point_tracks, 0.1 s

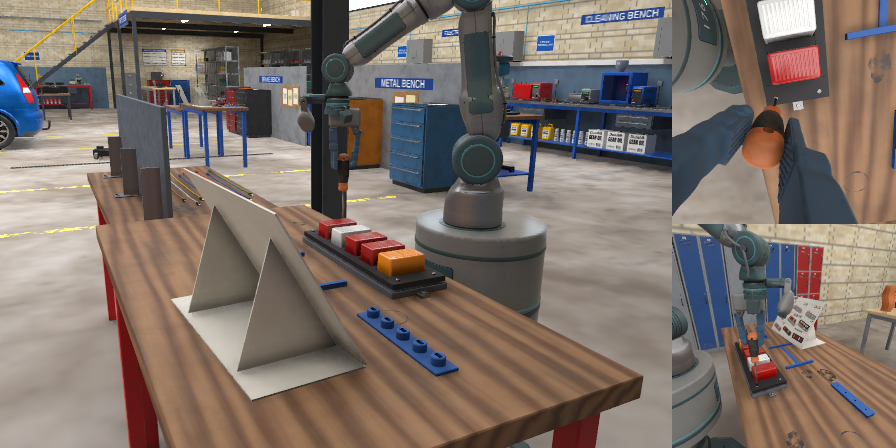R 5 -159 1518, 0 97 23, -100 0 -1, 31. Base. Camera 1301, 1 -97 -25
0: (336.9, 118.4, 1.491)
1: (346.2, 163.8, 1.519)
2: (327.2, 163.8, 1.518)
base: (0.000, 0.000, 0.000)

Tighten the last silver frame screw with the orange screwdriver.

0: (337.0, 119.2, 1.493)
1: (344.5, 164.6, 1.519)
2: (329.2, 164.3, 1.524)
